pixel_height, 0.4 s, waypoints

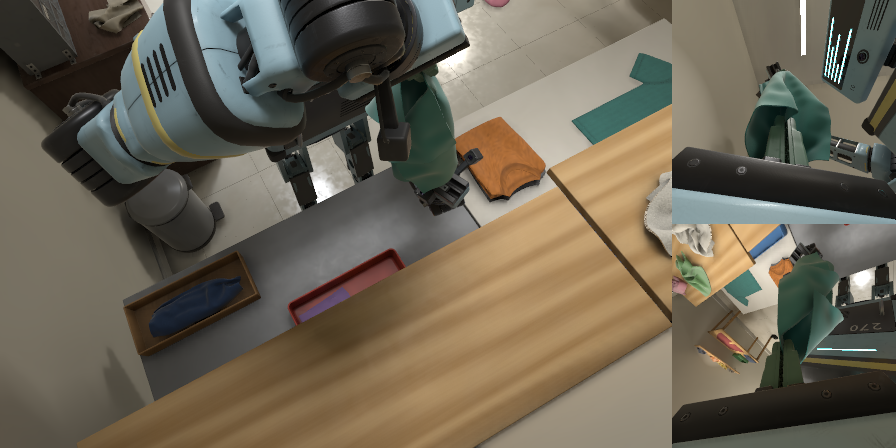R 74 356 323, 40 79 47, -86 50 -11, 2. L 118 599 346, -30 -94 -16, -72 11 68, 2. Base. Camera 1045, -5 93 37, 100 6 0

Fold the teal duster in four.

R400075681488509497501 L428158447510526498501 B500500500
